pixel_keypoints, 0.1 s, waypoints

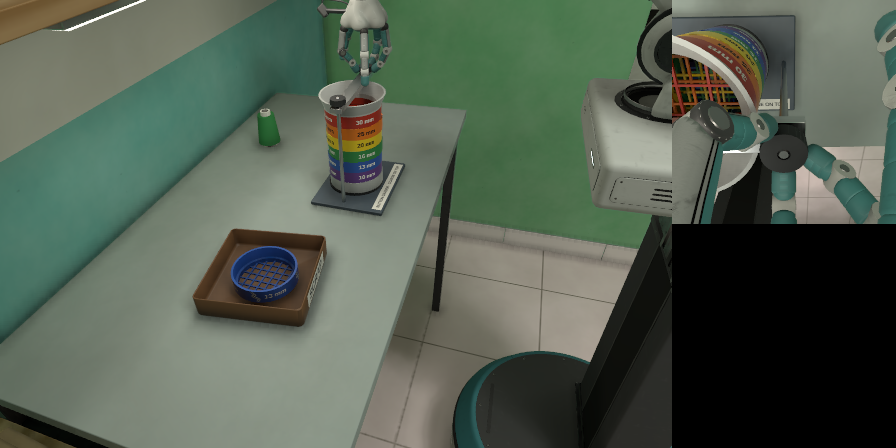R 68 -370 1118, 6 79 61, 97 -20 17, 26, tips 0 -21 146, 90 -29 145, 12 17 146, -13 18 146, -90 -29 144. Camera 671, -6 -79 -61

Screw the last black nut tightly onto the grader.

R527182500522262508534264492t500509496i500500500m495494497r505493496l500500500
